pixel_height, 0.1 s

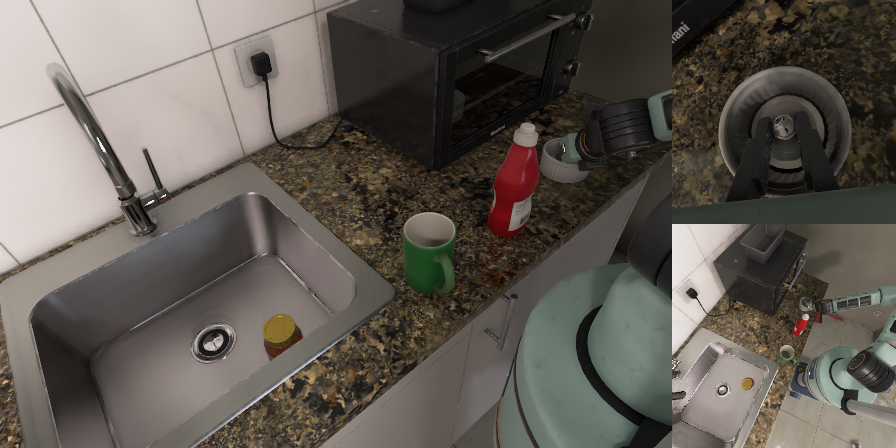R 425 590 772, 1 73 68, 100 0 -1, 21. Camera 801, -8 68 73, 99 11 0

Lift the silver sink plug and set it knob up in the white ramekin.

R563157211500500501510
